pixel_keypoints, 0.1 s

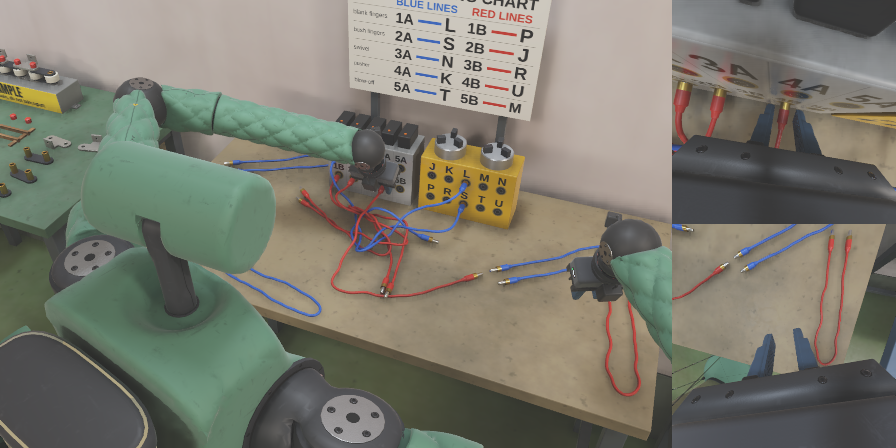R 458 124 1221, 2 42 91, 100 -4 0, 27. L 115 -92 1682, 24 36 90, 91 25 -33, 27. Base. Camera 1076, -3 -76 -65

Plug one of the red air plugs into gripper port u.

R771564500 L536413499 B500500500
